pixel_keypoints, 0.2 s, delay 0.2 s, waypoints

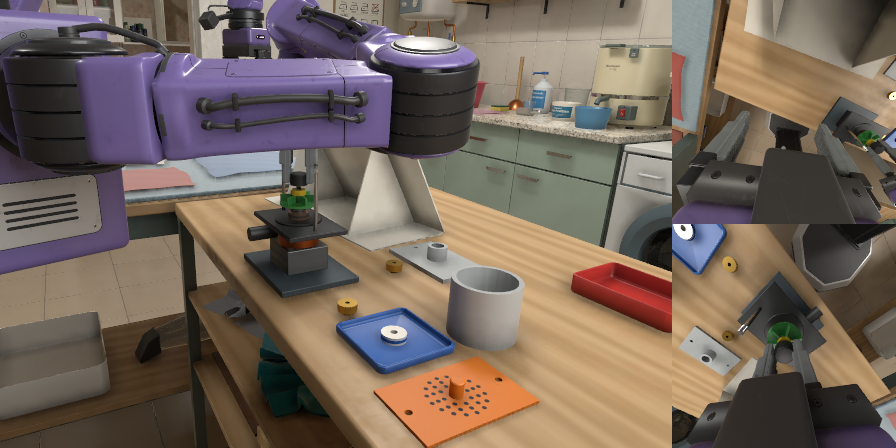R -57 -77 770, -2 95 31, -100 -4 6, 26. L -172 -249 977, -2 95 31, 68 24 -70, 94. Base. Camera 328, 2 -95 -31

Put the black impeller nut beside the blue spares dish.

R463285492470408493456406491 L409210501 B500500500
